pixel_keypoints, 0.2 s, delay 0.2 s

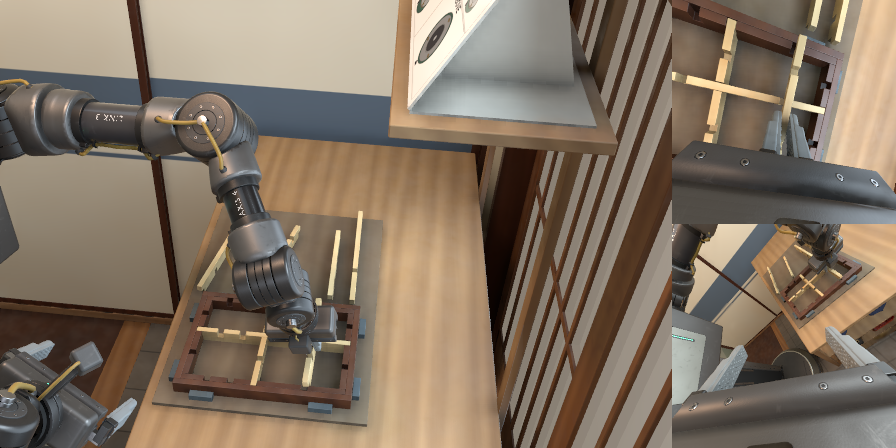R -295 183 858, 8 -4 100, 83 56 -4, 110. L -43 208 1268, 14 47 87, 99 -3 -14, 9. Base. Camera 1804, 3 -78 -63

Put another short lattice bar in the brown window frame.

R199775500 L461642504480678504469678503 B500500500
